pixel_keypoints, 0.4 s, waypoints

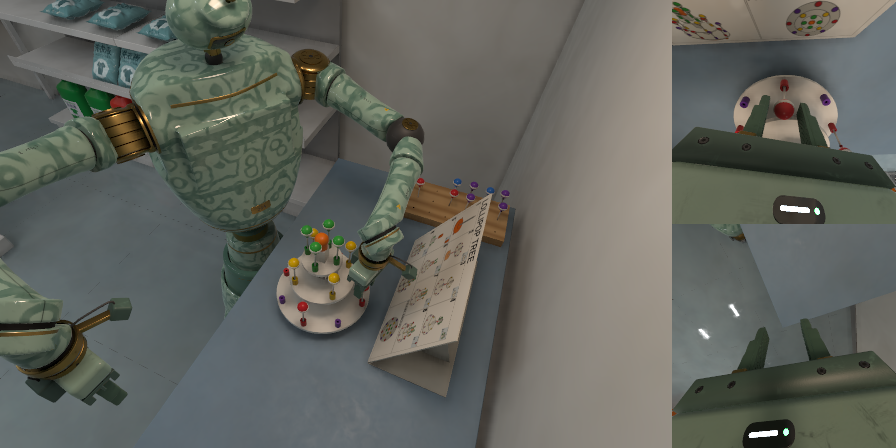R -353 249 564, 1 66 75, 86 38 -34, 45. L 69 153 898, -10 64 77, -63 55 -54, 39. Base. Camera 892, 1 -67 -74

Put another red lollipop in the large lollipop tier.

R226693500 L537548494520603491535576496 B500500500
